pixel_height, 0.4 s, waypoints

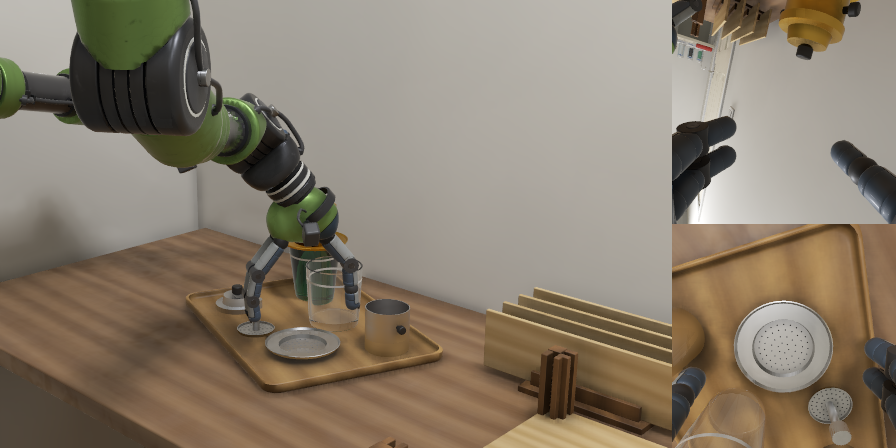R -39 460 1198, 0 100 -1, -97 0 -26, 114, tips 0 -66 146, 12 65 147, -12 65 147. L -94 287 1417, 94 17 -28, 25 16 95, 68, tips 0 43 146, 12 -42 147, -12 -42 147. Base. Camera 532, 0 28 96, 100 -1 0

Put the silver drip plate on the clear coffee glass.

R303337022501497500501t500500499i500500500m500500500 L268134245500500500501t500500500i500499500m500499500 B500500500
